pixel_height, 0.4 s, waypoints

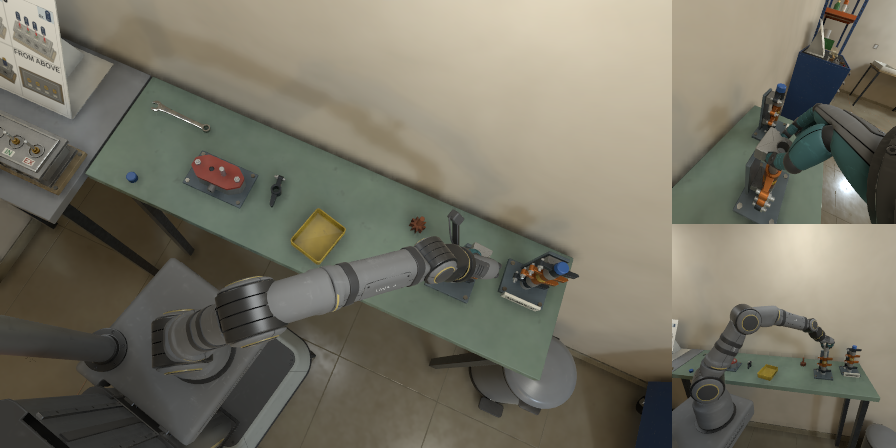R 352 895 235, 22 86 45, 90 0 -44, 11, tips 14 22 104, 13 55 105, 6 37 53. Base. Camera 1084, 6 95 32, 100 -6 0

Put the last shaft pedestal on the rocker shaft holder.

R473260156500500500489t500509498i501490498m500500500 B500500500
